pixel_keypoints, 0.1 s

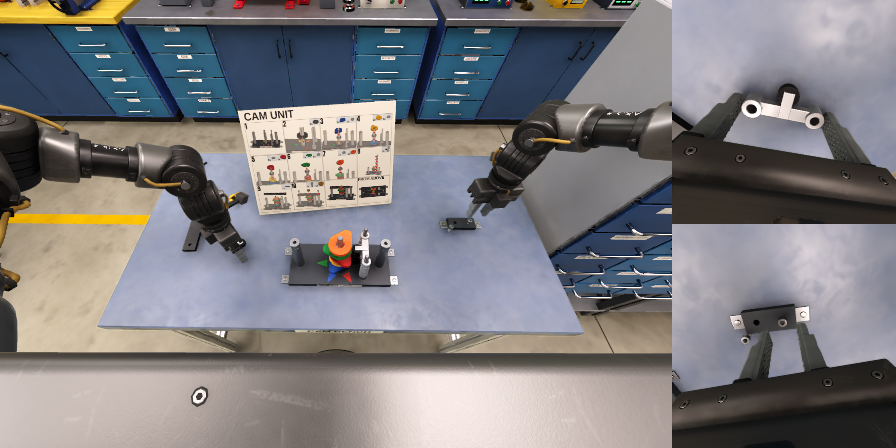R 404 -35 740, 0 54 84, 100 -7 4, 31. L -290 61 738, 0 54 84, 65 64 -41, 96. Base. Head 0 57. Camera 1525, 0 -54 -84

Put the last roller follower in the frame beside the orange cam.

R662438500 L382496500407549504389514496 B500500500
